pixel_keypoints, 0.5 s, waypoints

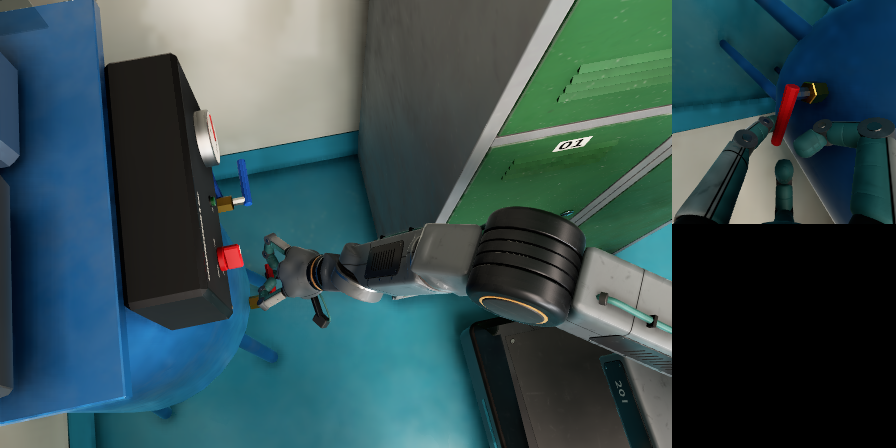R -128 92 1028, -67 7 74, -74 -18 -65, 18, tips 0 -12 152, 17 10 108, -16 9 109. Camera 1468, 0 -32 -95

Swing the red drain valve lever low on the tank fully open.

R476597458440592459425598461t500518491i500500501m500500500
